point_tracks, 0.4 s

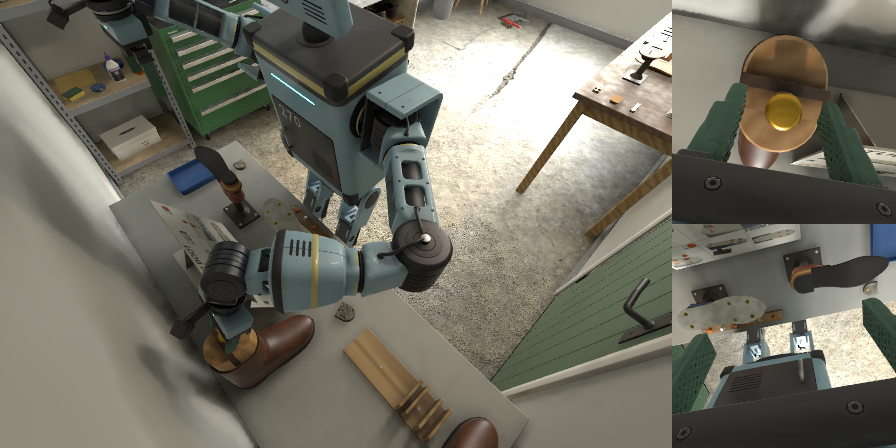R -390 -301 671, -1 57 82, -67 -61 42, 110. L -225 220 648, -26 71 66, -63 -64 44, 54. Base. Camera 981, 1 -57 -82
0: (114.1, 13.1, 0.573)
1: (160.0, 91.0, 0.644)
2: (133.1, 64.3, 0.699)
10: (224.4, 300.2, 0.569)
11: (213.5, 319.1, 0.664)
12: (231.3, 348.3, 0.632)
base: (0.000, 0.000, 0.000)

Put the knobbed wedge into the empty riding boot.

0: (114.2, 13.0, 0.573)
1: (160.0, 90.9, 0.644)
2: (133.1, 64.2, 0.699)
10: (220.0, 273.3, 0.508)
11: (208.9, 298.2, 0.603)
12: (228.4, 329.3, 0.571)
